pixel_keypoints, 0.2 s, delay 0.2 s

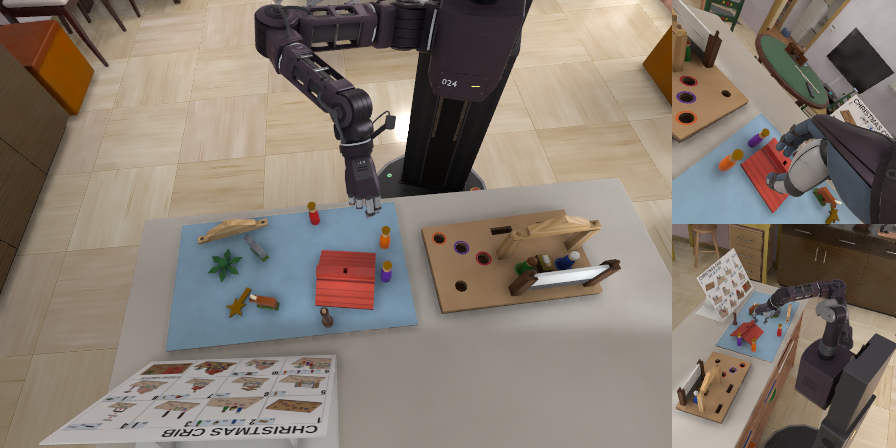R 70 -46 783, 6 49 87, 20 84 -50, 29, tips 13 18 104, 20 60 105, 5 60 105, -8 34 56, -18 32 50. Base. Camera 1597, -7 -48 -87

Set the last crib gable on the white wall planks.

R532413500t500500500i500500500r500500500l500500500 B534407498
